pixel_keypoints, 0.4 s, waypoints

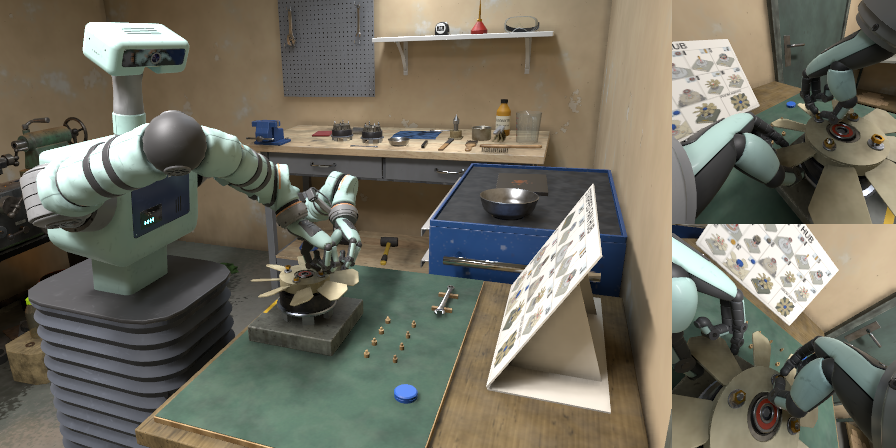R -29 99 1092, 4 95 32, 82 16 -56, 0, tips 16 30 90, 15 49 92, 5 38 53. L -4 92 1166, -43 89 -18, -70 -20 68, 20, tips 13 -17 105, 12 -62 106, 5 -36 62. Base. Camera 583, -4 -95 -32

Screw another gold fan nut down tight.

R481487500477574496490573504t500498500i500502500m500500500 L521489500492560498503566502t500499500i500503500m500500499 B500500500
